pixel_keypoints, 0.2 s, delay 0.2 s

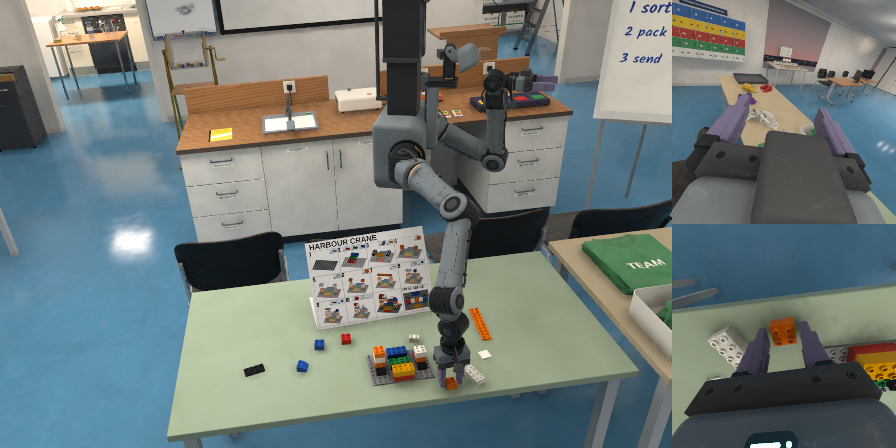R 338 462 1629, 6 87 49, -98 14 -13, 43. L 782 -507 1983, 90 15 -40, -42 45 -79, 94. Base. Camera 2014, -6 -87 -50

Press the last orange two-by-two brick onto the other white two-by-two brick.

R614688501615732499609733503 L680287500 B500500500
